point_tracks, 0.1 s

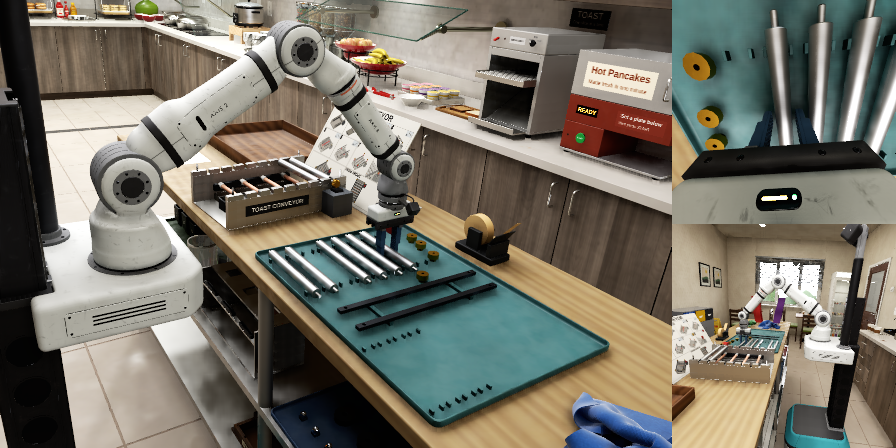R 127 65 1436, -5 92 40, -84 17 -51, 32. Base. Camera 635, 6 -92 -39
0: (390.6, 204.2, 1.388)
1: (394.4, 247.1, 1.449)
2: (377.7, 251.2, 1.422)
base: (0.000, 0.000, 0.000)

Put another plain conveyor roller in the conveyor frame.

0: (390.6, 204.2, 1.388)
1: (389.6, 248.3, 1.441)
2: (382.6, 250.0, 1.430)
